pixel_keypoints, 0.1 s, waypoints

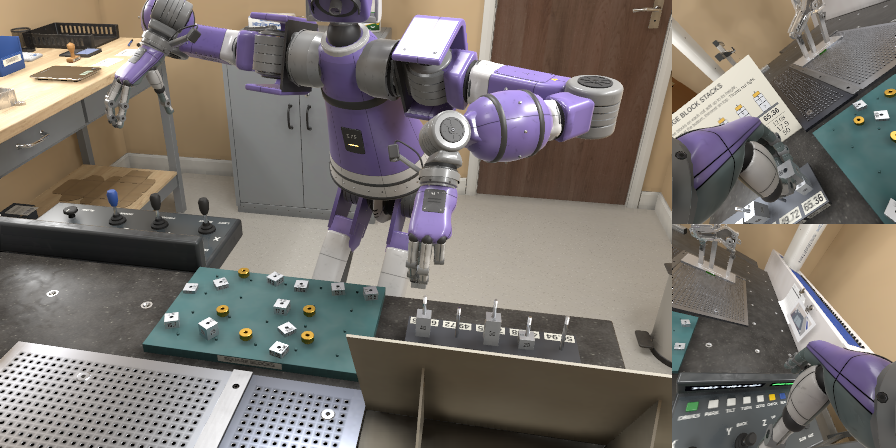R -403 -228 1294, 1 88 48, -73 34 -59, 96, tips 15 -12 123, 21 106 124, 4 106 125, -13 107 122. L 138 75 1004, 1 88 48, 24 -47 85, 19, tips 15 -29 124, 24 -63 125, 6 -64 125, -10 -42 56. Camera 695, -1 -87 -48

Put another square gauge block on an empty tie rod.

R299251500333328500283347500 L621472485616564479614577492t501486496i499507498m500505498r500501501
